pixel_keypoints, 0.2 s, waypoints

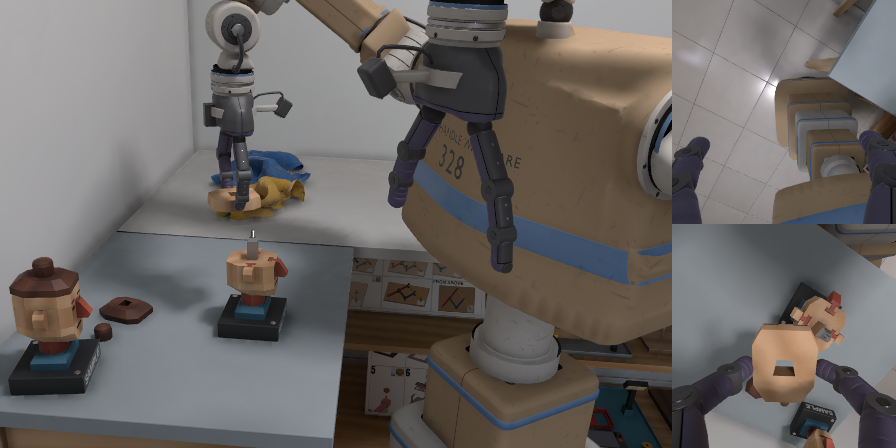R -151 -45 952, -5 93 37, 40 36 -84, 49, tips 0 -33 146, 0 33 146. L 93 -3 554, -4 93 37, -46 -35 82, 126, tips 0 75 146, 0 -74 147. Base. Camera 1299, 4 -93 -37

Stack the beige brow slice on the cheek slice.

R410346478410458476409478484t500518496i500475493 L622282500561454500663544500 B500500500
